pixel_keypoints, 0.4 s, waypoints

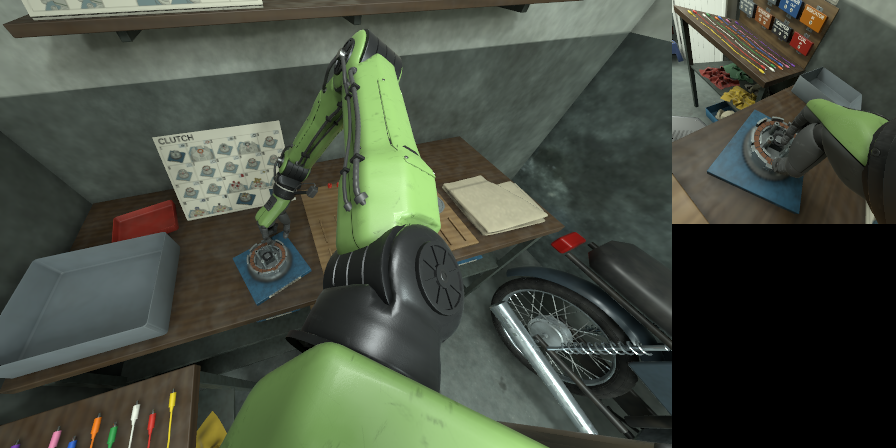R -172 43 673, 6 72 70, -81 44 -39, 14, tips 15 26 124, 15 68 126, 7 43 74, -10 40 66. Base. Head -66 52. Camera 676, 0 -61 -79

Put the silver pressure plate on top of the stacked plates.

R434467509447511503440516509t500500500i500500500m500500500r500500500 B500500500
